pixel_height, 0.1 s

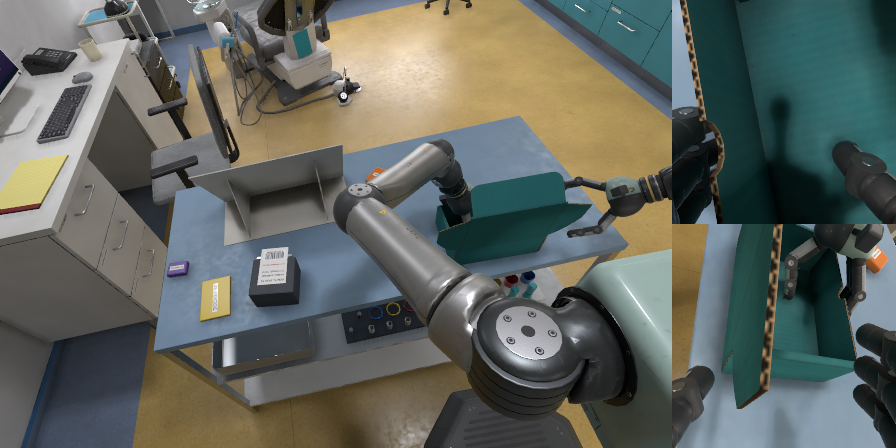R 477 752 574, -78 59 20, -14 -48 87, 95, tips 0 -58 145, 23 55 147, 0 55 147, -23 56 147. L 291 866 665, 45 89 7, -15 15 -98, 64, tips 0 42 145, 23 -41 146, 0 -40 147, -23 -40 147. Base. Camera 893, -10 78 61, 99 13 0

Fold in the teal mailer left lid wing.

R559204142498499500501t500499500i500500500m500500500r500500500 L472219012503499500503t500502502i500501500m500500500r500500500 B500500500
